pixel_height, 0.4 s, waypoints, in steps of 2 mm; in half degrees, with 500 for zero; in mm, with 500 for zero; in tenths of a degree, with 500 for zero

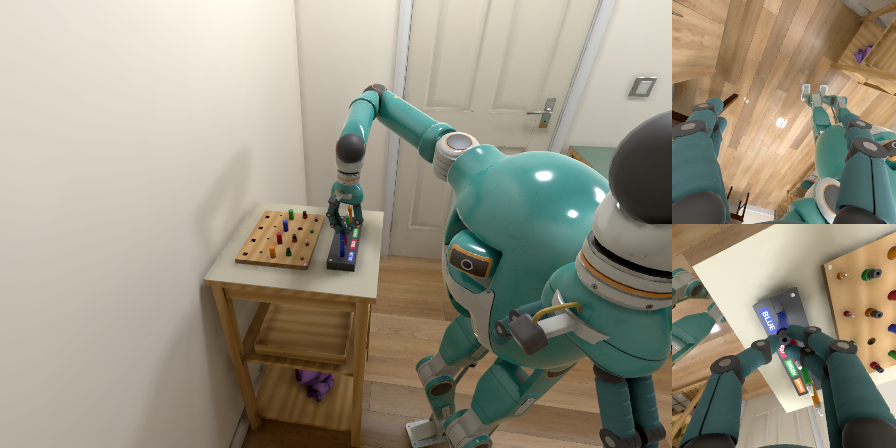R 18 552 810, -7 100 0, -88 -6 47, 3, tips 0 -11 146, 12 11 147, -12 7 146. L 203 322 186, 0 100 0, -26 0 97, 126, tips 0 75 145, 12 -74 147, -12 -74 147. Base. Camera 1525, 0 55 83, 100 1 0

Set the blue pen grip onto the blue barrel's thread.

R344228486501604500497t500502500i500496499m500500500 L551394601 B500500500
